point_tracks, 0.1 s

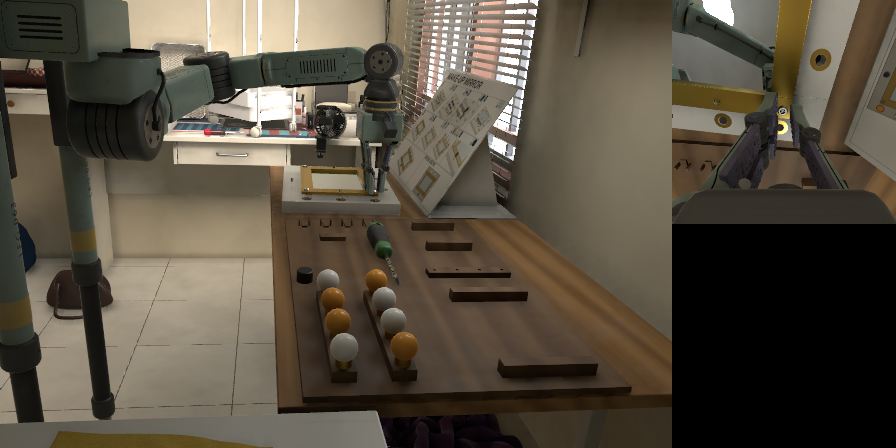R 81 -84 1189, -5 94 33, 98 -2 21, 13. Base. Camera 366, 5 -94 -33
0: (378.3, 124.9, 1.149)
1: (366.4, 182.6, 1.185)
2: (381.5, 182.5, 1.192)
base: (0.000, 0.000, 0.000)

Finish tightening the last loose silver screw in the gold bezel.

0: (378.1, 124.8, 1.150)
1: (367.1, 183.1, 1.182)
2: (380.4, 181.8, 1.197)
